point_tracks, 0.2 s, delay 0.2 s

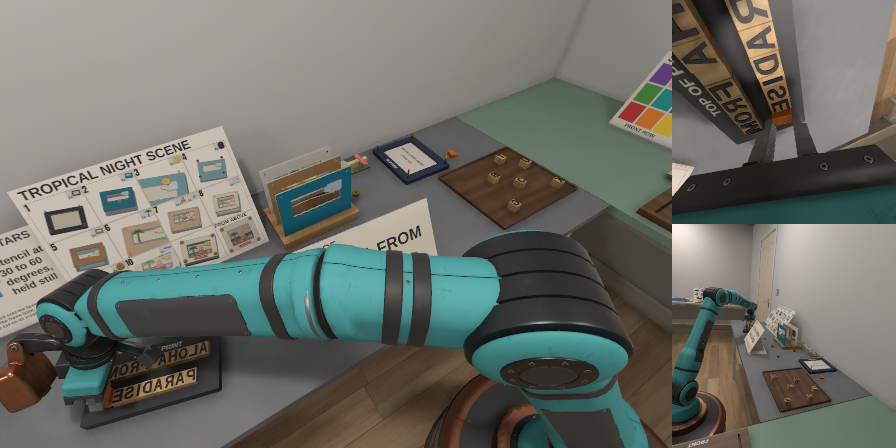R -412 299 559, -29 82 50, 25 57 -79, 24. Base. Camera 632, -6 -68 -73
0: (92.9, 351.3, 0.499)
1: (103.3, 381.7, 0.576)
2: (95.0, 406.5, 0.542)
base: (0.000, 0.000, 0.000)

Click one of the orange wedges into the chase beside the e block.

0: (90.9, 368.3, 0.487)
1: (102.2, 392.6, 0.567)
2: (99.5, 404.7, 0.554)
